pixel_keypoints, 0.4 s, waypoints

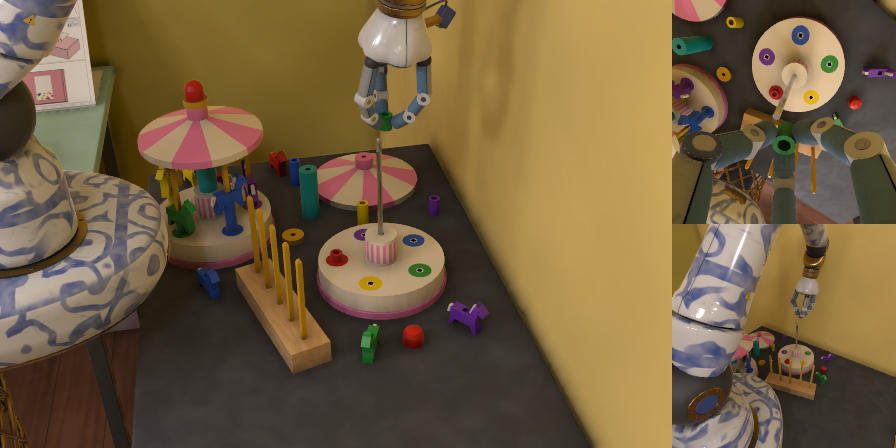R 64 -142 1099, -8 77 63, 23 63 -74, 14, tips 0 -15 147, 14 8 146, -12 7 147. Base. Camera 759, -4 -84 -55

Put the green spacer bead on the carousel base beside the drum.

R593381558578482549582496559t500503499i495497498m504497498
